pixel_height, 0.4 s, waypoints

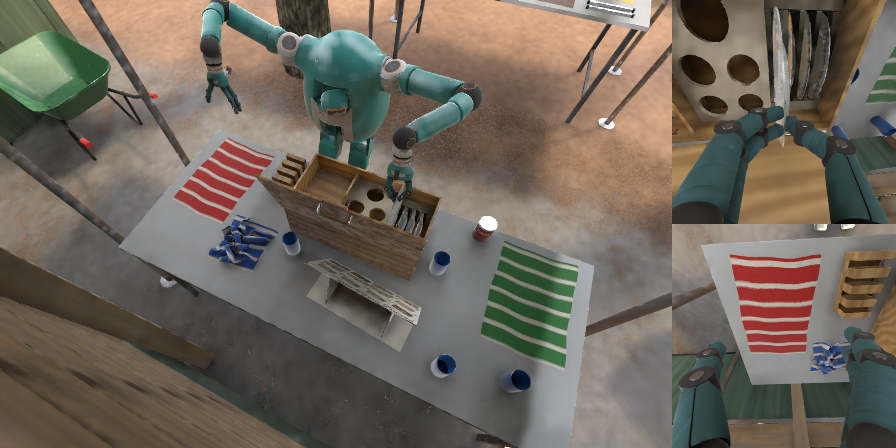R -509 1018 1160, -9 98 -17, 90 0 -43, 126, tips 0 -75 146, 12 74 147, -12 74 147. L 185 1050 699, 0 96 -30, 88 -14 -45, 0, tips 0 8 145, 12 -7 146, -12 -7 147. Base. Camera 1382, -3 87 49, 100 3 0

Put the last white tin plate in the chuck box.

R222103365 L394207255t500475485i500522487m500524487
